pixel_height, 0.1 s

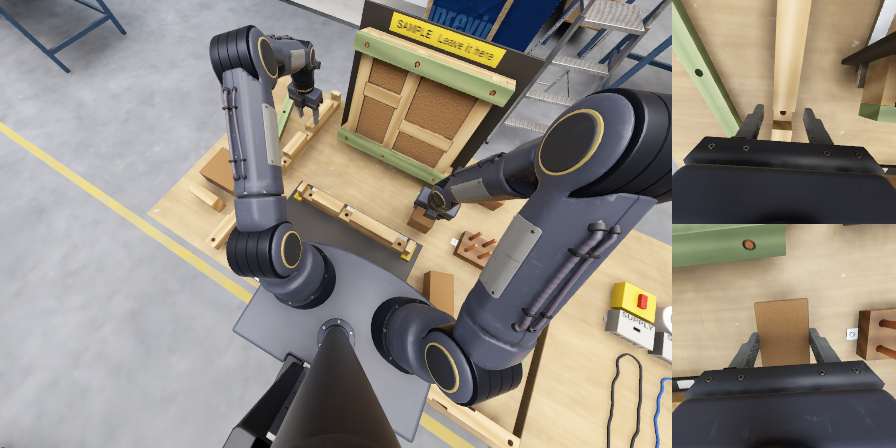R 298 680 308, 13 97 21, 86 0 -52, 69. L -102 658 680, 0 100 0, 85 0 -52, 57. Base. Head 28 69. Camera 754, 0 93 36, 100 0 0

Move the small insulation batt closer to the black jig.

R427210072500500500490 L308116096500500500500 B500500500
